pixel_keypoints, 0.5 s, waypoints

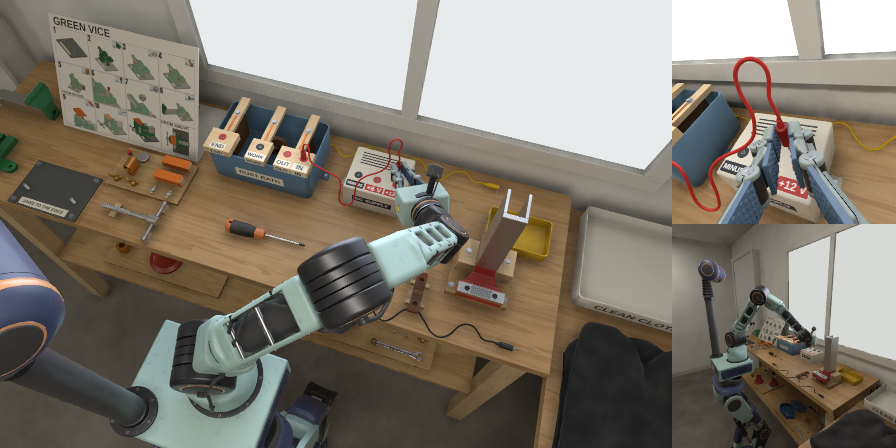R 146 -120 1132, -17 -53 83, 98 -16 10, 11. Base. Camera 1091, -1 -49 -87

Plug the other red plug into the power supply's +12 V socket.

R578469524558432523567430522 B500500500
